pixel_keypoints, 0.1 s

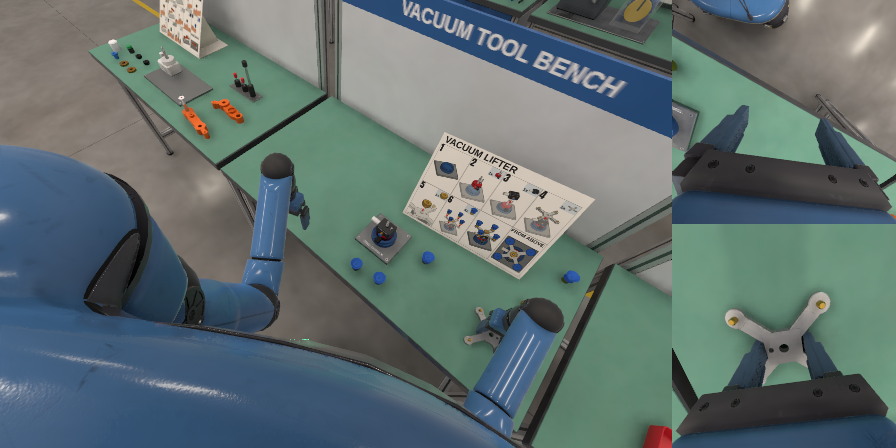R 438 310 792, 0 52 86, -84 -46 28, 53. L -139 -17 863, 0 52 86, -92 -34 20, 94. Base. Camera 851, 0 -52 -86

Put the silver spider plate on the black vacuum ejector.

R676650500665672502643654499 L448455500 B500500500
